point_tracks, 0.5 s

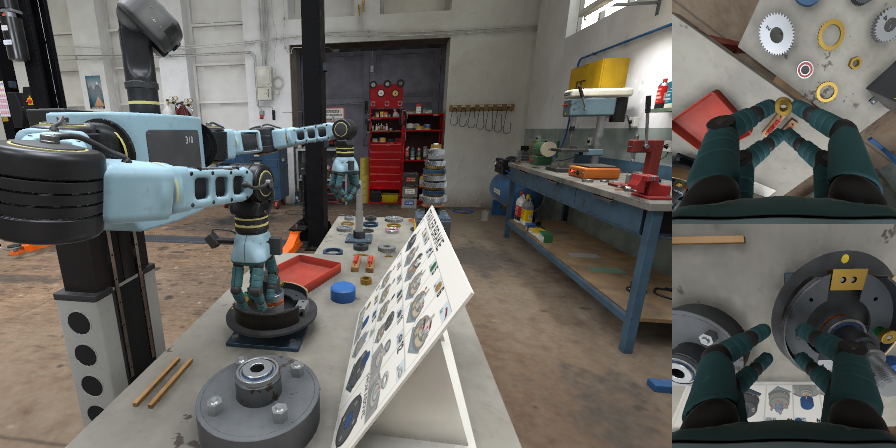R -150 142 684, 1 97 25, 16 -25 96, 26, tips 19 -21 131, 19 21 131, -19 20 131, -19 -21 131. L 31 -93 1223, 1 97 25, 89 -12 44, 13, tips 19 14 131, 19 -15 131, -19 -5 130, -19 5 130. Base. Camera 1258, -1 -97 -25
0: (251.9, 237.0, 0.654)
1: (251.5, 303.2, 0.662)
2: (260.4, 292.5, 0.705)
3: (0.019, -0.021, 0.131)
4: (0.019, 0.021, 0.131)
5: (-0.019, 0.020, 0.131)
6: (-0.019, -0.021, 0.131)
10: (344.1, 159.8, 1.193)
11: (348.5, 195.2, 1.230)
12: (340.0, 196.0, 1.216)
13: (0.019, 0.014, 0.131)
14: (0.019, -0.015, 0.131)
15: (-0.019, -0.005, 0.130)
16: (-0.019, 0.005, 0.130)
base: (0.000, 0.000, 0.000)

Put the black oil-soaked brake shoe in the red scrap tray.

0: (254.2, 252.9, 0.661)
1: (254.8, 316.8, 0.674)
2: (261.2, 308.0, 0.708)
3: (0.019, -0.015, 0.131)
4: (0.019, 0.014, 0.131)
5: (-0.019, 0.014, 0.131)
6: (-0.019, -0.015, 0.131)
10: (344.1, 159.7, 1.193)
11: (346.9, 195.3, 1.227)
12: (341.7, 195.8, 1.219)
13: (0.019, 0.002, 0.126)
14: (0.019, 0.004, 0.123)
15: (-0.019, 0.011, 0.120)
16: (-0.019, -0.012, 0.121)
